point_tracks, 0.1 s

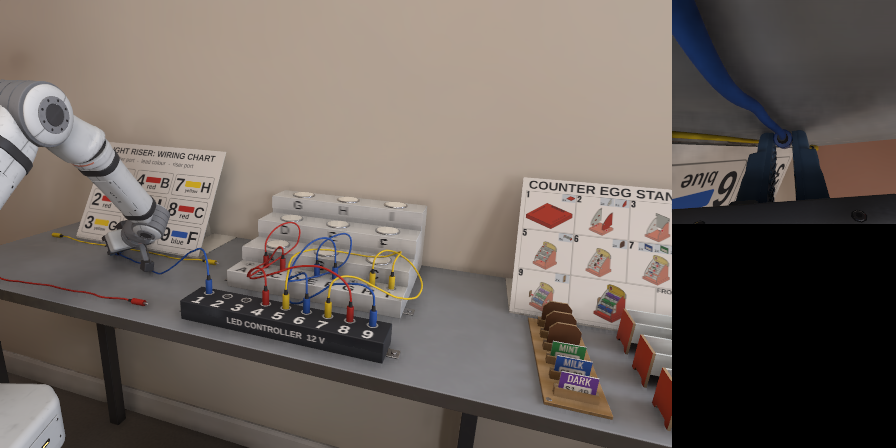R -581 68 1139, -69 33 65, -61 21 -76, 12. Base. Camera 427, 3 -96 -29
0: (133.0, 234.5, 1.062)
1: (121.5, 247.3, 1.151)
2: (109.5, 250.3, 1.127)
base: (0.000, 0.000, 0.000)

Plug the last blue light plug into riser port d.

0: (132.9, 233.4, 1.061)
1: (119.3, 246.9, 1.146)
2: (111.5, 248.8, 1.130)
